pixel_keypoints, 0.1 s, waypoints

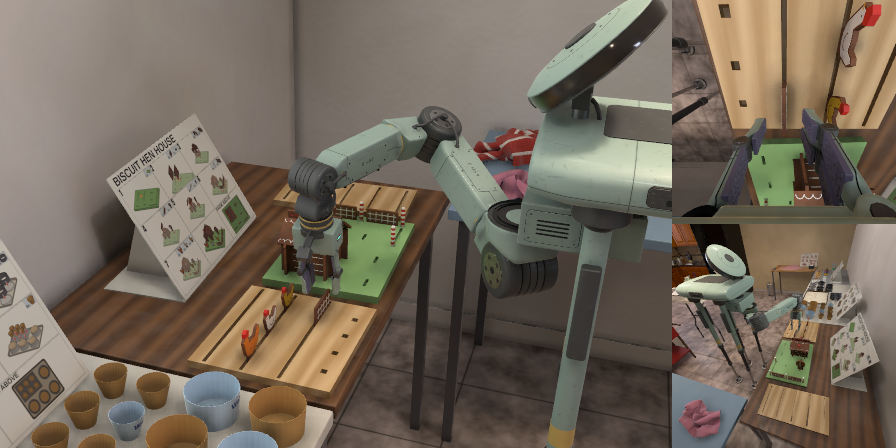R -28 117 1638, 6 81 59, -94 -15 30, 45. Base. Camera 926, 1 -89 -45

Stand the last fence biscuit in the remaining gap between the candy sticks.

R480518500500594500469585500 B500500500
